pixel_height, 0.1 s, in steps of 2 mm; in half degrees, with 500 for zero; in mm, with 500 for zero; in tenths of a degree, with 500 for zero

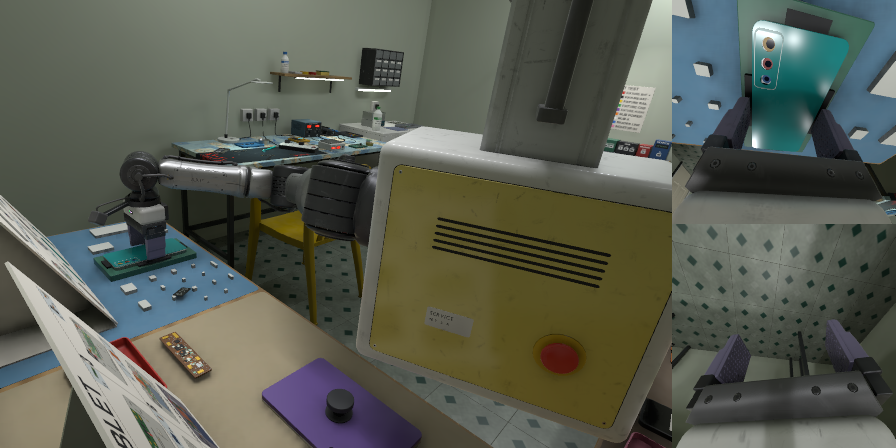R 434 583 843, 0 100 0, 92 0 -40, 94. L -391 422 847, 0 100 0, -72 0 69, 77. Base. Camera 1310, 3 37 93, 100 -9 0

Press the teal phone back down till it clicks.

R491331363 L145245444500500500460 B500500500
